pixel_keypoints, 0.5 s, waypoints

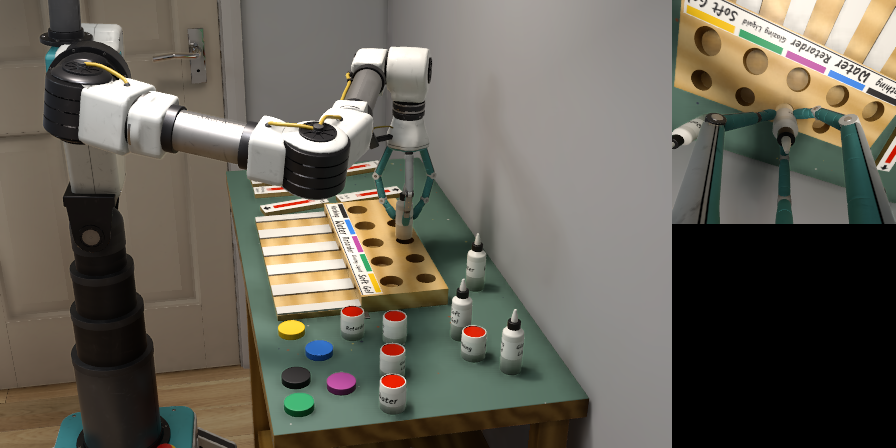R 132 -15 1791, 0 91 42, -3 -42 91, 27, tips 0 -19 198, 18 11 199, -18 11 199. Base. Camera 842, -1 -90 -43

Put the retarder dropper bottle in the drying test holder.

R569401502568494506567482499t500512496i481490493m518491493 B500500500
